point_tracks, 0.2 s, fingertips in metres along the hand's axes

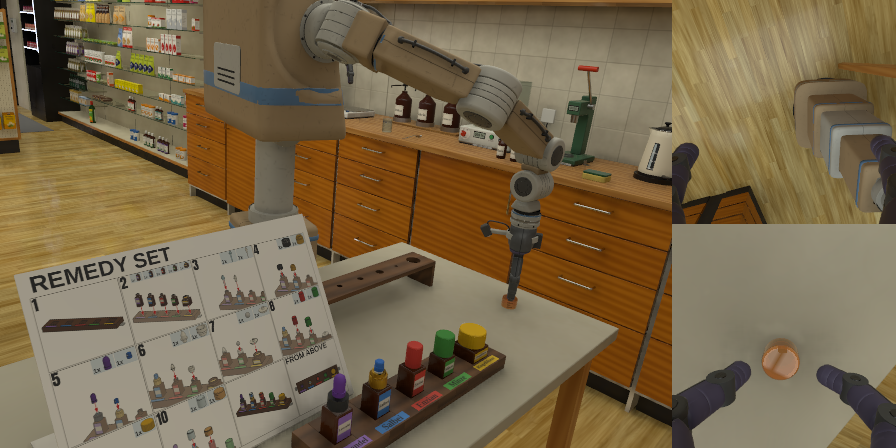R 388 141 1205, -7 94 33, 34 -29 90, 50, tips 0 -33 146, 0 33 146. L 9 -462 1720, -7 94 33, 47 32 -82, 126, tips 0 75 146, 0 -74 147. Base. Camera 547, 6 -94 -33
0: (520.9, 236.0, 1.165)
1: (510.4, 293.3, 1.173)
2: (511.9, 280.8, 1.236)
3 thumb: (0.000, -0.033, 0.146)
4 index: (0.000, 0.033, 0.146)
10: (340.6, 35.7, 1.681)
11: (349.4, 78.3, 1.660)
12: (327.3, 73.7, 1.780)
13 thumb: (0.000, 0.075, 0.146)
14 index: (0.000, -0.074, 0.147)
base: (0.000, 0.000, 0.000)

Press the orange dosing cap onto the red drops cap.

0: (520.6, 237.4, 1.165)
1: (510.0, 294.6, 1.174)
2: (511.6, 282.2, 1.235)
3 thumb: (0.000, -0.032, 0.146)
4 index: (0.000, 0.032, 0.146)
10: (340.6, 35.7, 1.681)
11: (349.3, 78.3, 1.660)
12: (327.2, 73.7, 1.780)
